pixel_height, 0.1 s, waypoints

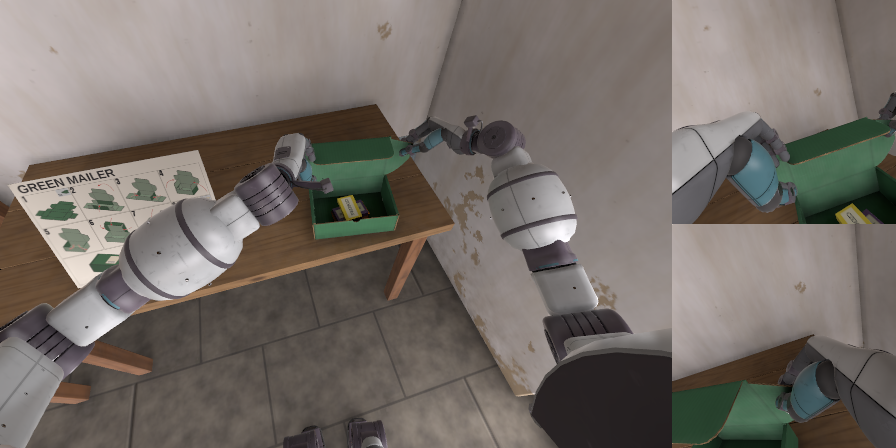R 201 551 653, -79 61 1, 1 0 100, 0, tips 21 49 152, 30 64 155, 6 68 154. L -67 502 524, 23 86 46, 18 43 -89, 36, tips 22 -30 153, 30 -86 155, 5 -86 155. Base. Camera 743, 0 82 57, 100 0 0

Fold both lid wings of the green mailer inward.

R404148193500500500500t506536482i498475487m501490495 L294165241490504482499t500500500i500500500m500500500 B500500500
